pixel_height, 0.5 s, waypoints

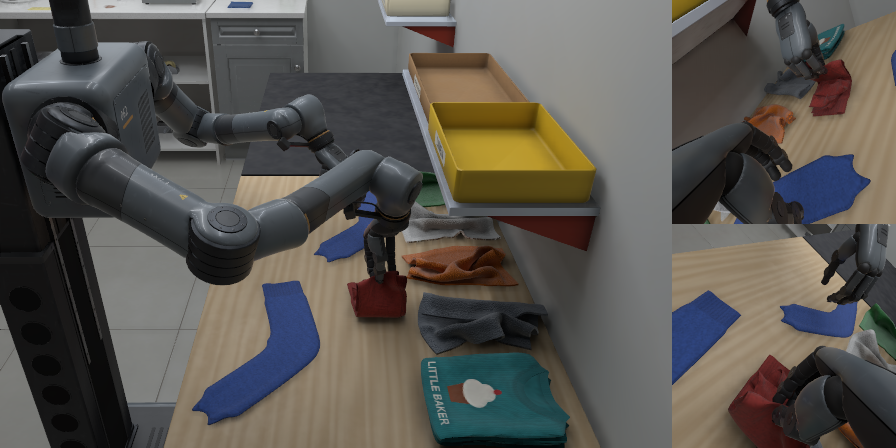R 86 698 973, 6 95 -32, -17 33 93, 0, tips 18 42 122, 25 58 125, 6 58 125, -13 51 121. L 10 684 1234, 0 100 -1, -84 0 54, 36, tips 17 -21 123, 26 -73 125, 6 -73 124, -15 -74 121. Base. Camera 782, 0 51 86, 100 0 0

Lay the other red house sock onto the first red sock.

R374270069482491496500t505532482i498479490m500489495r500500500 L336201100501470501499t500500500i500500500m500500500r500500500 B500500500
